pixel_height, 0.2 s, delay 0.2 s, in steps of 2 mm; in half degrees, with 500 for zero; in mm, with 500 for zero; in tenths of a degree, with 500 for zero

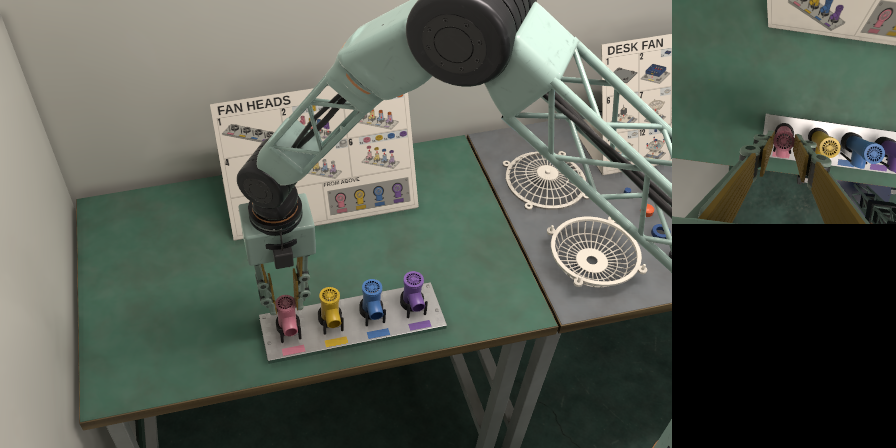R -112 1239 897, 0 100 0, 98 0 22, 38. Base. Camera 2144, -1 75 66, 100 1 0

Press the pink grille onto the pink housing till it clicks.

R284300449500500500491 B500500500
